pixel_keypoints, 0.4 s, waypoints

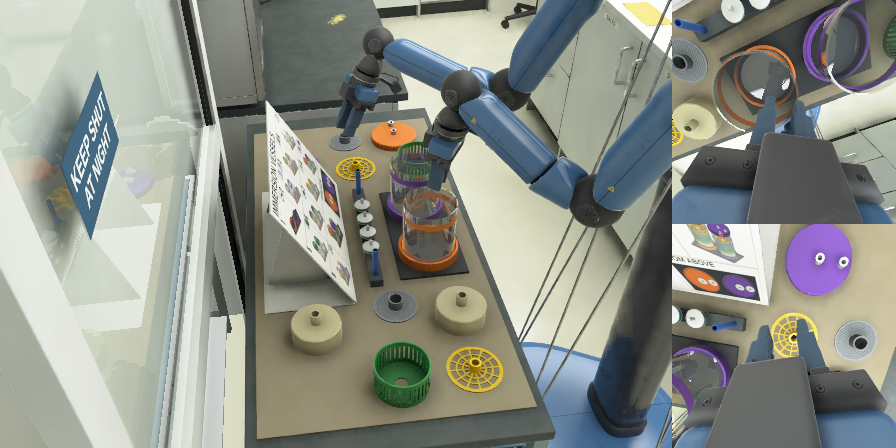R 24 -240 1650, -33 81 48, -43 -58 69, 32. L 215 -94 1400, -9 71 70, 46 -60 66, 22. Base. Camera 1026, -5 -77 -64

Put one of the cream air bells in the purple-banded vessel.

R525290500 L591395450584452459576479446 B500500500
